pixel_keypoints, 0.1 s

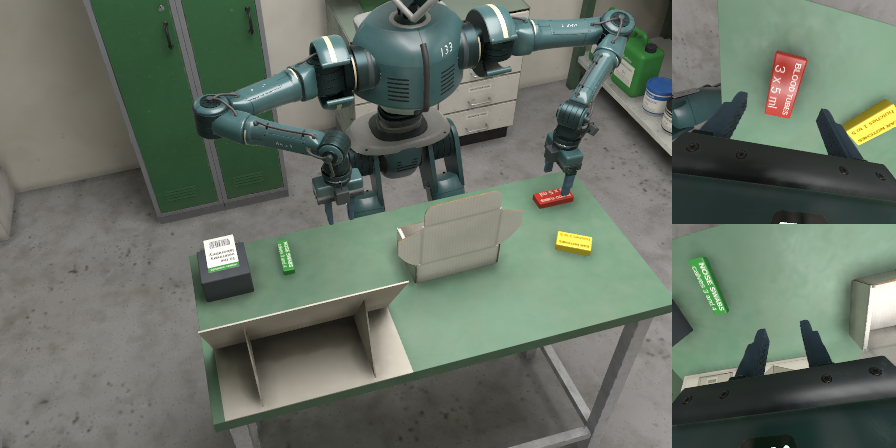R 11 -19 1640, 7 71 70, 96 -23 15, 40. L 585 -119 1809, 5 70 71, 24 68 -69, 87. Base. Camera 2122, -6 -71 -70

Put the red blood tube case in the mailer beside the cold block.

R500431500 L726387507727456508709421505 B500500500
